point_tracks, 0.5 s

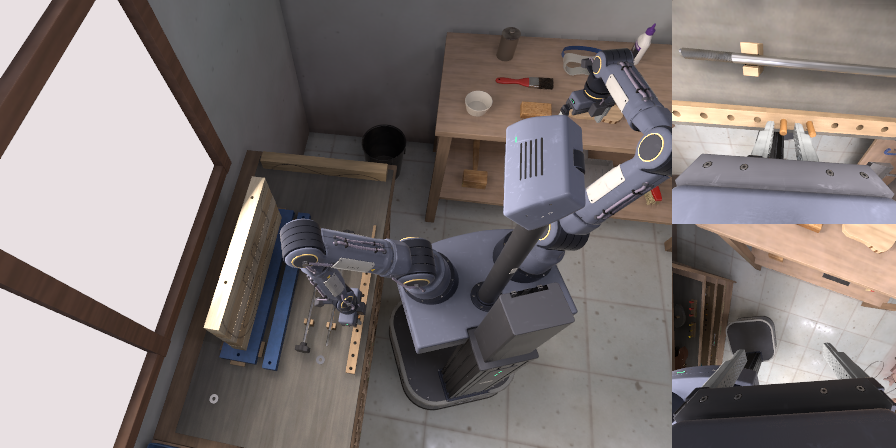R 702 -294 1331, 9 45 89, 98 -22 1, 110. L 74 300 1491, 30 46 84, 19 -89 42, 28. Base. Camera 1517, -9 -45 -89
0: (594.5, 92.2, 1.224)
1: (555.7, 126.2, 1.330)
2: (599.3, 116.4, 1.331)
10: (347.5, 303.8, 1.390)
11: (358.9, 308.3, 1.501)
12: (356.4, 322.6, 1.481)
base: (0.000, 0.000, 0.000)

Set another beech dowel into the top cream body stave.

10: (347.5, 303.9, 1.390)
11: (358.1, 312.5, 1.494)
12: (357.1, 318.5, 1.486)
